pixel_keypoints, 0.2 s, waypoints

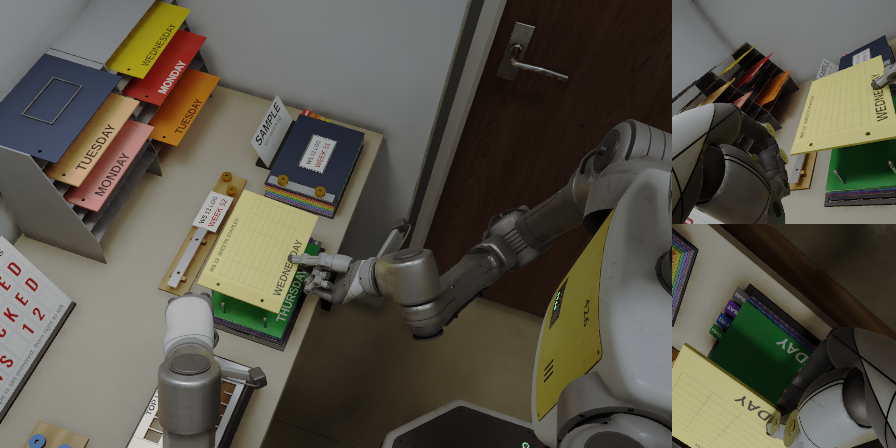R -71 68 1186, -95 -28 14, -4 53 84, 0, tips 18 45 134, 18 58 136, 7 49 68, -11 46 60. L -208 167 1045, -13 33 94, 18 94 -30, 0, tips 25 -67 94, 24 -58 109, 6 -43 69, -11 -41 63. Base. Camera 1128, 8 -57 -82

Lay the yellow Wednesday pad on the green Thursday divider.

R525596511462564511461571511t506541476i510455470m500500500r500499501 L361635500t499503510i499507465m500500500r500500500 B500500500
